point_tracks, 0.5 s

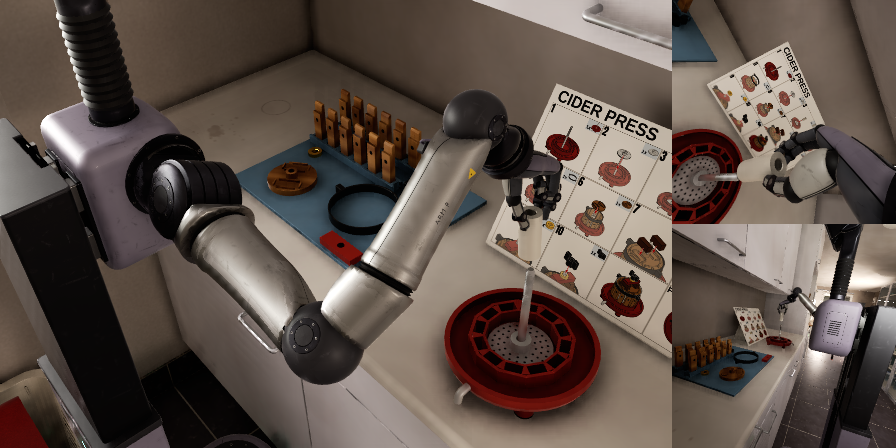R 253 -11 937, 20 85 49, 75 -46 47, 21, tips 12 22 104, 20 57 105, 5 54 105, -8 36 47. Base. Camera 868, -7 -78 -63
0: (524.5, 129.7, 0.878)
1: (521.5, 221.7, 0.927)
2: (541.4, 207.4, 0.947)
3: (0.012, 0.022, 0.104)
4: (0.020, 0.057, 0.105)
5: (0.005, 0.054, 0.105)
6: (-0.008, 0.036, 0.047)
base: (0.000, 0.000, 0.000)

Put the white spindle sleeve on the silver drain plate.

0: (528.7, 143.1, 0.878)
1: (528.3, 232.3, 0.930)
2: (541.7, 223.4, 0.942)
3: (0.013, 0.033, 0.102)
4: (0.019, 0.050, 0.104)
5: (0.005, 0.050, 0.103)
